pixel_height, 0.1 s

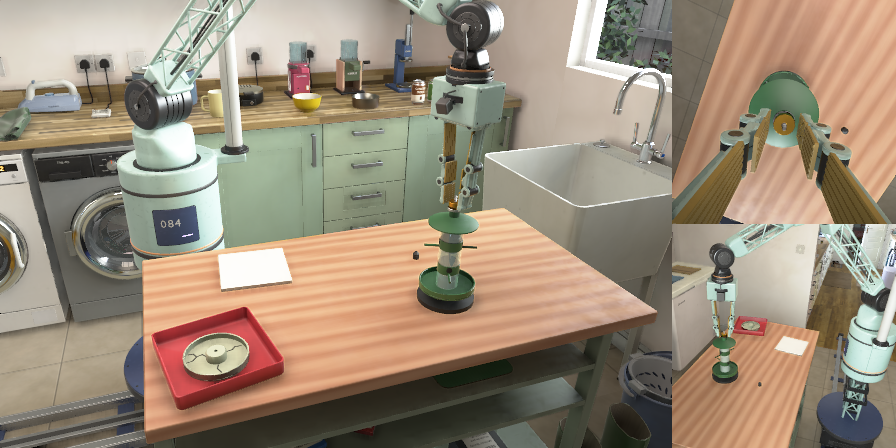R 257 442 1049, 0 100 0, -57 0 82, 37. Camera 703, 0 44 90, 100 0 0

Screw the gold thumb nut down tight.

R455194261500456500500
